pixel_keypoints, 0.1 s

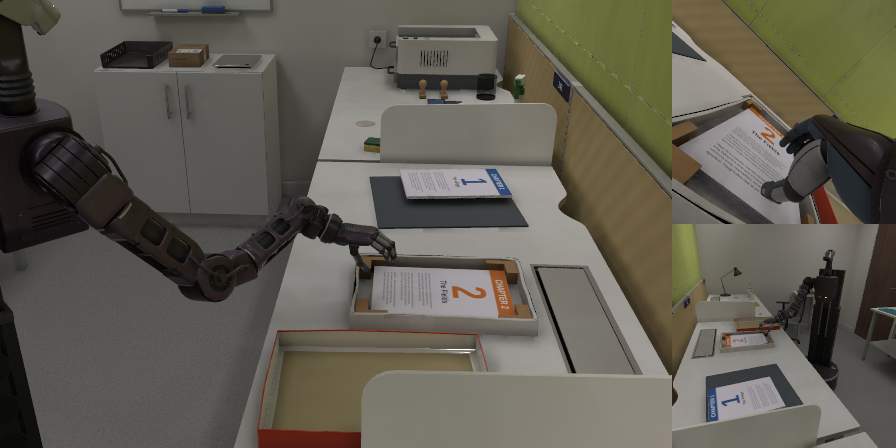R 91 81 1541, 46 82 35, 89 -39 -26, 48, tips 13 8 104, 18 69 105, 3 68 105, -10 69 102, -23 71 92. Base. Camera 812, -1 -91 -42

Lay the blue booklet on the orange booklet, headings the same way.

R516484499528561499554545500t500501500i500500500m500500500r500500500l500500500
